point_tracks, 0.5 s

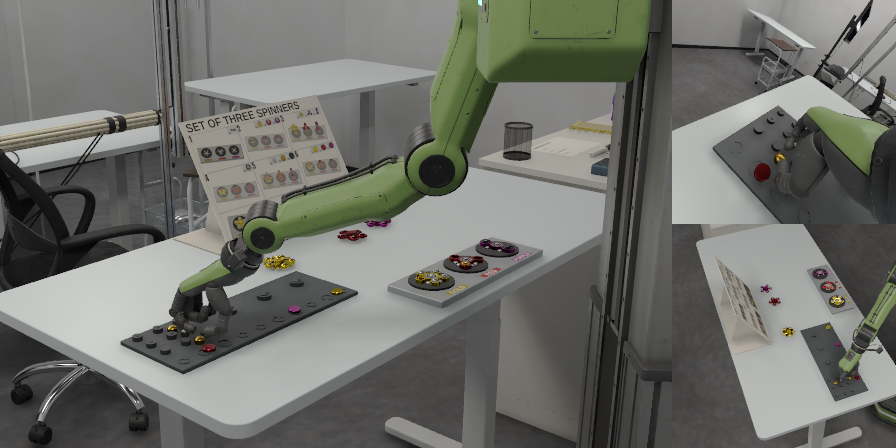R -221 184 1509, -5 98 20, -91 -13 39, 8, tips 17 31 106, 18 63 108, 6 44 74, -10 40 66. Camera 668, 0 -95 -32
0: (200.9, 264.5, 1.485)
1: (206.7, 337.3, 1.504)
2: (192.0, 334.2, 1.515)
3: (0.017, 0.031, 0.106)
4: (0.018, 0.063, 0.108)
5: (0.006, 0.044, 0.074)
6: (-0.010, 0.040, 0.066)

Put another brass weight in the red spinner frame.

0: (201.2, 269.6, 1.488)
1: (205.3, 341.8, 1.508)
2: (193.9, 339.5, 1.516)
3: (0.017, 0.035, 0.106)
4: (0.018, 0.057, 0.107)
5: (0.006, 0.044, 0.073)
6: (-0.010, 0.040, 0.064)
